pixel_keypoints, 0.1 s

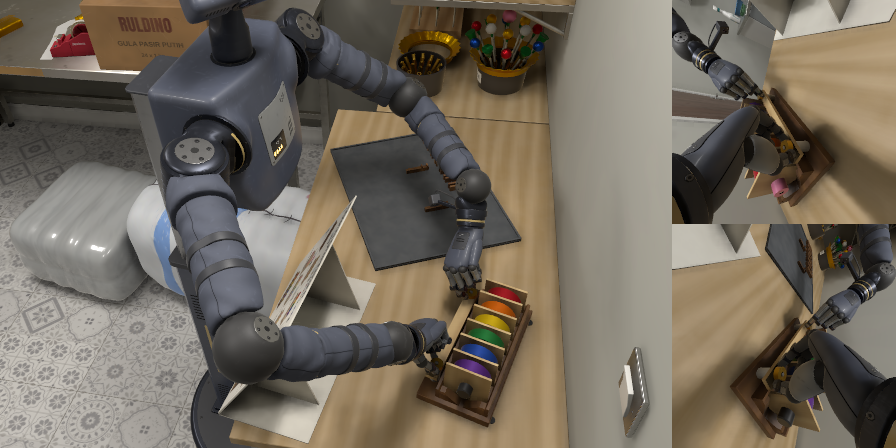R 191 268 1292, 46 70 55, 20 -68 70, 10, tips 12 27 124, 17 59 125, 7 45 63, -10 42 57, -22 41 51. L 286 140 1418, 38 82 42, 63 -56 54, 5, tips 17 -35 124, 15 -65 124, 7 -44 70, -10 -40 62, -21 -39 56. Base. Camera 1170, -4 -72 -69

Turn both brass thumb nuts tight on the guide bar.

R572645501596709502598696496t509534487i505472486m500500499r500500500l500500500 L616526501634593498629600501t500472487i505527490m500500497r500500497l500500498 B500500500
